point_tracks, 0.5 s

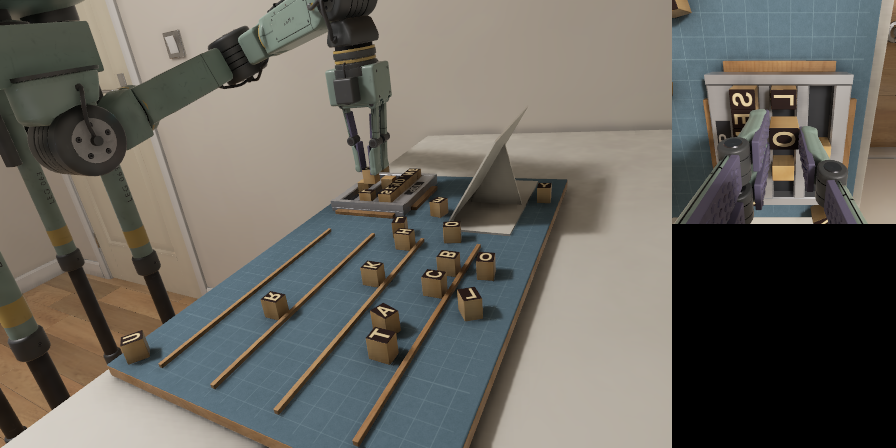R 54 -104 730, 16 91 39, -84 -8 54, 21. Base. Camera 295, -16 -91 -39
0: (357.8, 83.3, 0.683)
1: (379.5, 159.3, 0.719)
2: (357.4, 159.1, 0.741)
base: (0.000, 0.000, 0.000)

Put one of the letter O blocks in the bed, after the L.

0: (359.9, 97.7, 0.691)
1: (378.6, 172.1, 0.730)
2: (361.8, 171.7, 0.746)
